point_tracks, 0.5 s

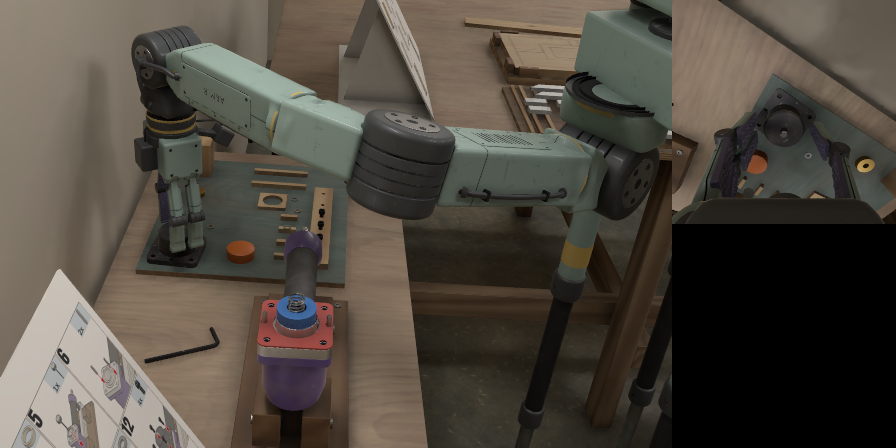R -224 1 1142, -6 85 52, -50 -48 72, 68. Camera 666, 6 -85 -52
0: (171.3, 146.5, 1.079)
1: (186.5, 239.1, 1.110)
2: (163.9, 208.8, 1.174)

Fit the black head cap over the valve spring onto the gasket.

0: (171.6, 151.2, 1.083)
1: (186.7, 243.4, 1.114)
2: (164.1, 213.0, 1.178)
